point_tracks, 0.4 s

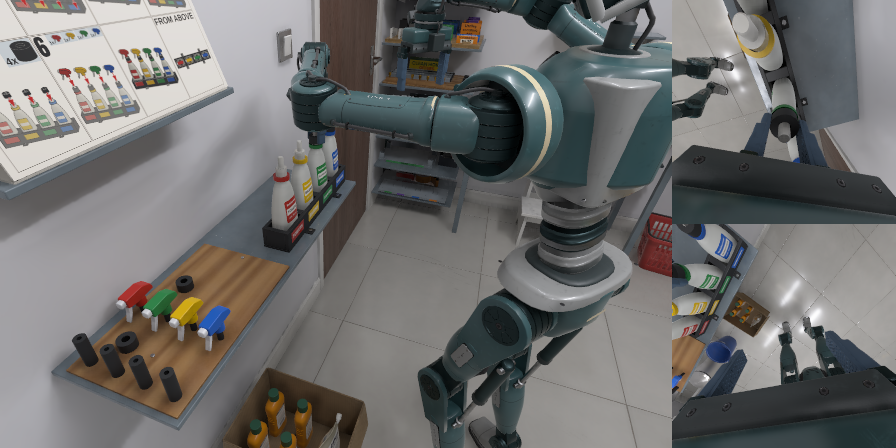R 208 -347 965, -1 83 56, 88 -27 40, 110. L -54 -239 1081, -2 83 56, -62 -45 64, 35. Base. Camera 611, 1 -83 -56
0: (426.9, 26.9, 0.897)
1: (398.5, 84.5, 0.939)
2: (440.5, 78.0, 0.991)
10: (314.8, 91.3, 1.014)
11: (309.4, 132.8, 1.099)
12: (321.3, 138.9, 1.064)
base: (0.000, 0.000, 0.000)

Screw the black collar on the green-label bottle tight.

0: (426.8, 27.0, 0.897)
1: (398.4, 84.5, 0.939)
2: (440.4, 78.1, 0.991)
10: (314.5, 91.8, 1.015)
11: (316.6, 133.3, 1.100)
12: (313.4, 139.4, 1.063)
